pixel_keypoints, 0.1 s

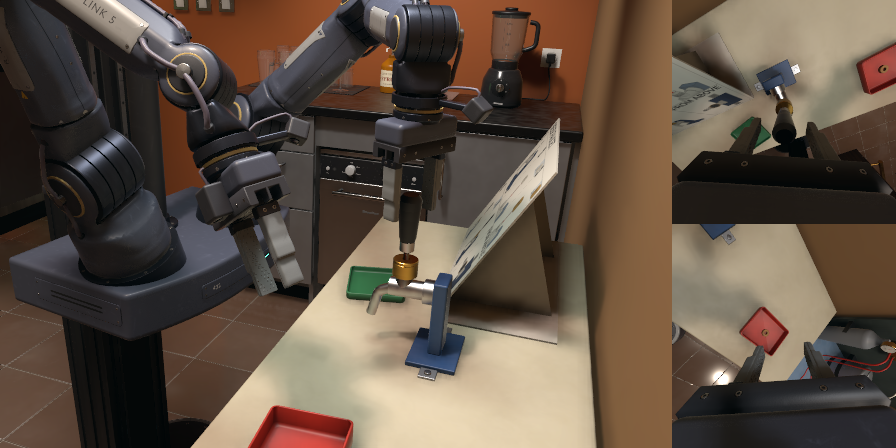R -62 57 637, 37 93 -4, 48 -23 -85, 56. L 101 -24 828, -3 93 36, -75 22 -62, 64. Base. Camera 491, 3 -93 -36

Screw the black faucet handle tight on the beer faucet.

R399422500 L580316492553458491594441492
